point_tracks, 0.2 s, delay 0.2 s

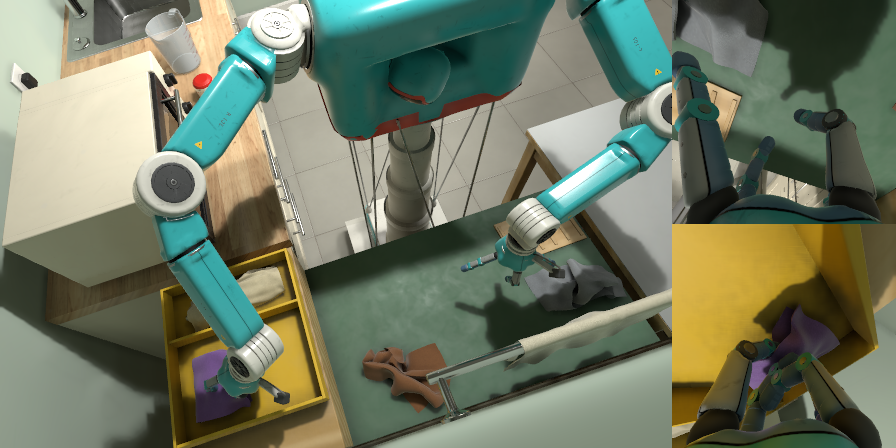R -205 321 809, -36 55 76, -90 2 -44, 33, tips 0 -9 120, -17 0 78, 0 37 123, 11 0 102. L 393 102 927, 14 49 86, 0 87 -50, 34, tips 0 24 123, 96 0 109, 0 -24 123, -96 0 109. Base. Camera 1773, -14 -46 -88
0: (244.0, 366.3, 0.718)
1: (246.1, 380.3, 0.821)
2: (219.7, 385.3, 0.798)
3: (0.000, -0.009, 0.120)
4: (-0.017, 0.000, 0.078)
5: (0.000, 0.037, 0.123)
6: (0.011, 0.000, 0.102)
10: (518.7, 243.9, 0.824)
11: (508.2, 278.2, 0.914)
12: (503.1, 256.4, 0.941)
13: (0.000, 0.024, 0.123)
14: (0.096, 0.000, 0.109)
15: (0.000, -0.024, 0.123)
16: (-0.096, 0.000, 0.109)
base: (0.000, 0.000, 0.000)

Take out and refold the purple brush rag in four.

0: (244.8, 374.8, 0.710)
1: (246.7, 387.9, 0.813)
2: (220.2, 393.2, 0.790)
4: (-0.017, 0.000, 0.079)
5: (0.000, 0.036, 0.123)
6: (0.014, 0.000, 0.098)
10: (518.7, 243.8, 0.824)
11: (508.1, 278.1, 0.914)
12: (503.1, 256.4, 0.941)
13: (0.000, 0.025, 0.123)
14: (0.097, 0.000, 0.108)
16: (-0.097, 0.000, 0.109)
